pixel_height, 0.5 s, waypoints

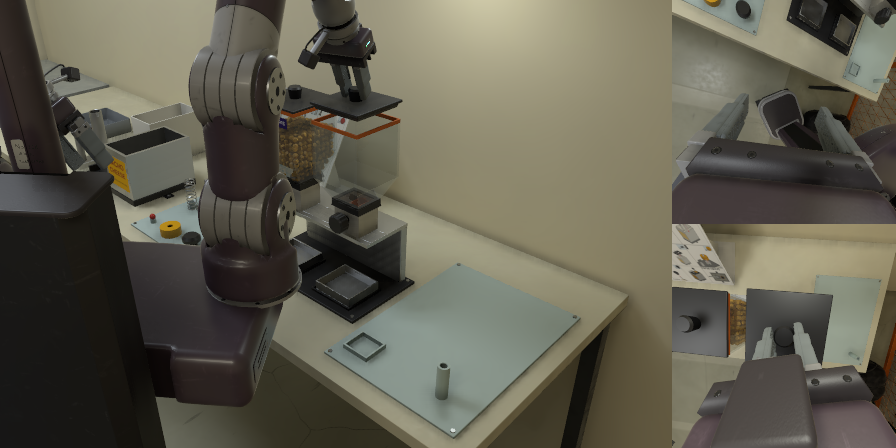R 30 353 1143, 21 91 36, 87 0 -50, 29. L -460 454 1068, 42 90 13, 76 -27 -59, 94. Base. Camera 792, -1 49 87, 100 2 0

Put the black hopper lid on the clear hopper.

R355090436500500500471 L088160338500500500500 B500500500
